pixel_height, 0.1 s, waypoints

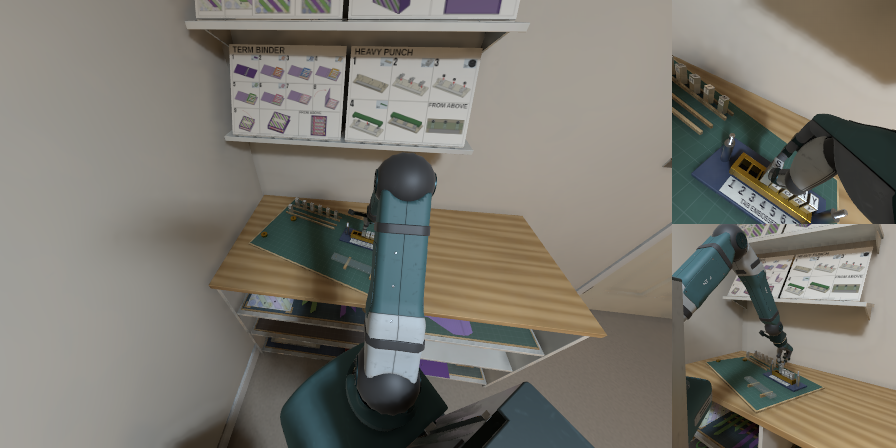R 127 671 690, -20 98 9, 38 -1 93, 4, tips 15 34 124, 16 60 125, 6 45 62. Base. Head -30 43. Camera 770, 0 69 73, 100 0 0

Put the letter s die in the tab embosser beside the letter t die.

R365226098501502501496t501509497i502491496m500500500 B500500500 E501500
